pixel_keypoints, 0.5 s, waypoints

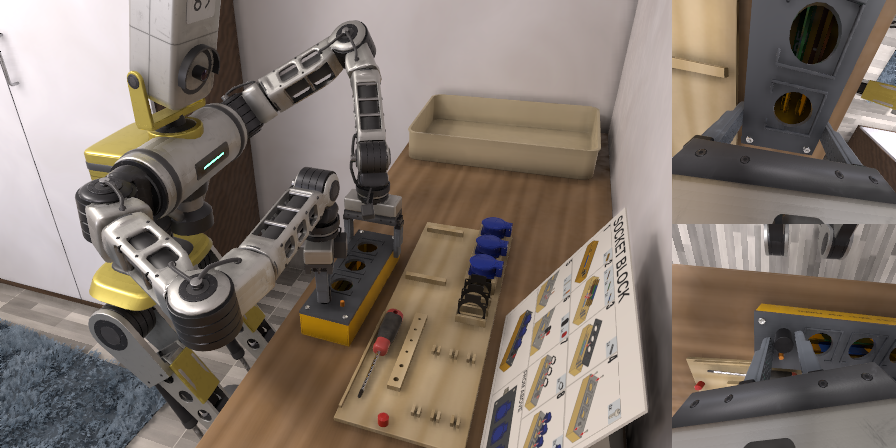R -22 118 1020, 5 86 52, 6 -52 85, 31. L 80 48 1205, 4 86 51, -92 -17 36, 96. Base. Camera 707, -4 -86 -51

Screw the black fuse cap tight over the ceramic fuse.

R483512499487600513487591487 L536458500519526494553536506 B500500500
